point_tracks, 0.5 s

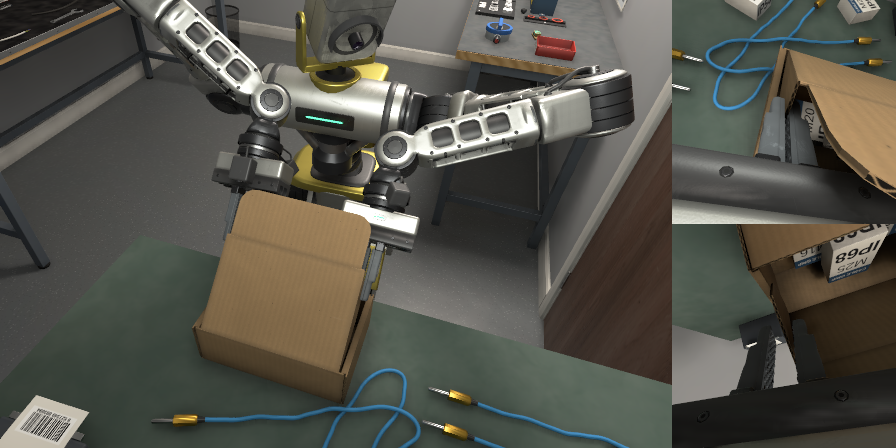R -149 18 695, -22 97 -10, 94 18 -29, 18. L 36 96 652, -26 96 -13, -96 -24 15, 2. Base. Camera 1495, 4 -74 -68
0: (255.9, 159.4, 0.707)
1: (226.5, 232.4, 0.701)
2: (248.2, 237.1, 0.690)
10: (381.1, 210.4, 0.667)
11: (352.7, 288.3, 0.653)
12: (367.4, 292.4, 0.650)
base: (0.000, 0.000, 0.000)

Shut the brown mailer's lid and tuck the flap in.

0: (228.3, 143.8, 0.692)
1: (221.4, 223.1, 0.705)
2: (241.7, 222.6, 0.685)
10: (381.0, 210.7, 0.667)
11: (353.1, 288.8, 0.654)
12: (366.6, 292.6, 0.651)
